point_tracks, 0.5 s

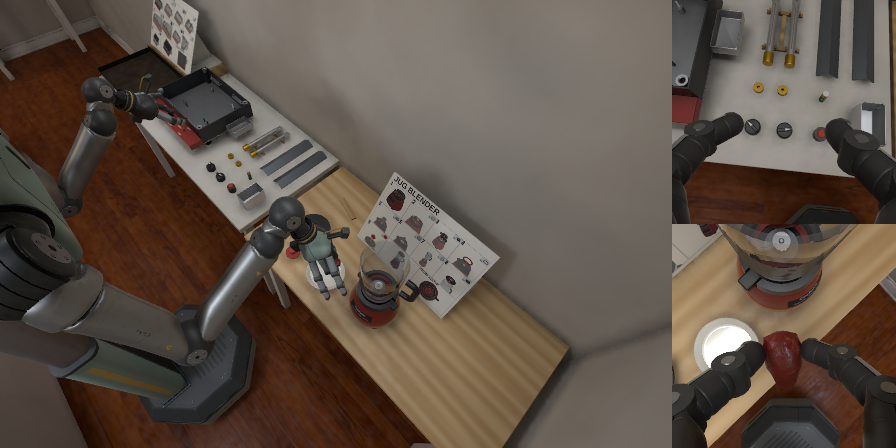R -5 100 901, 43 52 74, 6 80 -60, 22, tips 0 -21 145, 23 95 135, 0 18 146, -23 95 135. L -532 -358 1124, 46 -1 89, 72 59 -37, 53, tips 0 37 145, 23 -100 131, 0 -34 146, -23 -98 133. Base. Camera 1131, 0 -54 -84
0: (311.5, 238.8, 0.813)
1: (332.9, 254.1, 0.914)
2: (333.7, 267.7, 0.889)
3: (0.000, -0.021, 0.145)
4: (0.023, 0.095, 0.135)
5: (0.000, 0.018, 0.146)
6: (-0.023, 0.095, 0.135)
10: (139.0, 104.2, 1.018)
11: (180.5, 120.3, 1.111)
12: (168.4, 109.7, 1.137)
13: (0.000, 0.037, 0.145)
14: (0.023, -0.100, 0.131)
15: (0.000, -0.034, 0.146)
16: (-0.023, -0.098, 0.133)
base: (0.000, 0.000, 0.000)

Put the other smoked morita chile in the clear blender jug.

0: (337.2, 232.1, 0.768)
1: (368.1, 249.8, 0.848)
2: (370.5, 257.9, 0.829)
3: (0.000, -0.019, 0.144)
5: (0.000, 0.015, 0.146)
10: (139.1, 104.2, 1.018)
11: (180.5, 120.3, 1.111)
12: (168.4, 109.7, 1.138)
14: (0.023, -0.103, 0.129)
16: (-0.023, -0.102, 0.129)
